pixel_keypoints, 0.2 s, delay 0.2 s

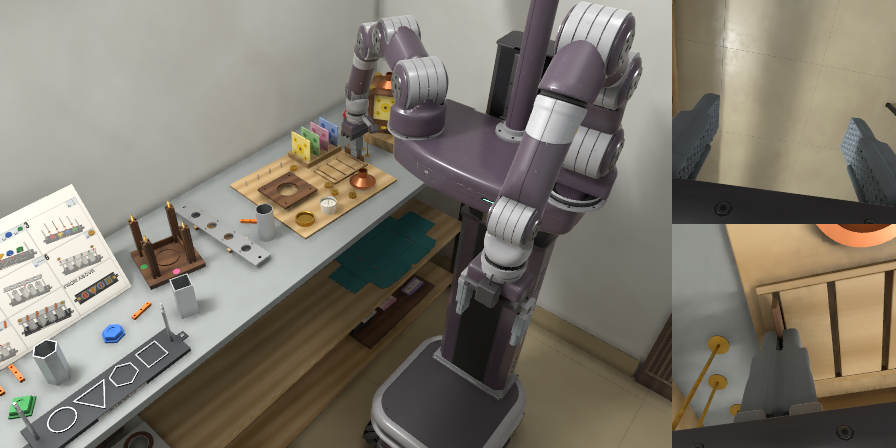R 67 -237 1909, 1 76 65, -71 46 -53, 3. L 264 165 997, 1 76 65, 75 42 -51, 94. Base. Camera 1108, -1 -76 -65

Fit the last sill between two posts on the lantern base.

R520304466520353466518355469 L663568500681667500623617500 B500500500
